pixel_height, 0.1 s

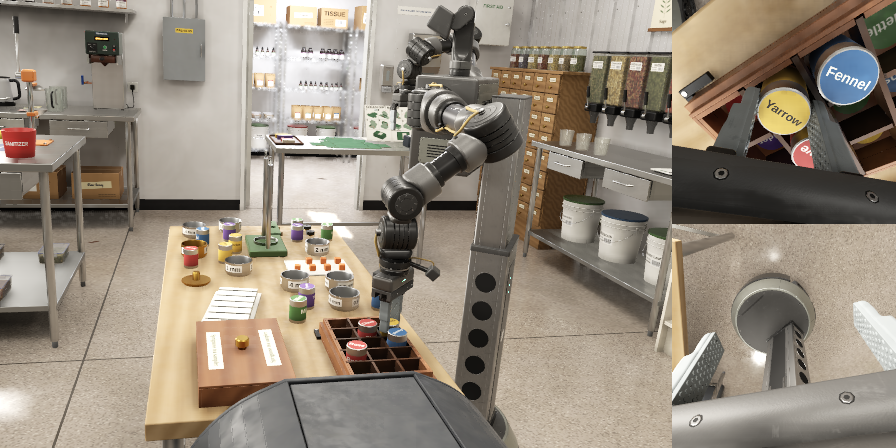R 275 243 2344, 0 100 0, 79 0 62, 110. L 152 562 1253, 0 100 0, -53 0 -85, 41. Base. Camera 625, 2 26 96, 100 -6 0

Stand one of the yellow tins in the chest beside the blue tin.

R404125383 L389322063500500500515 B500500500
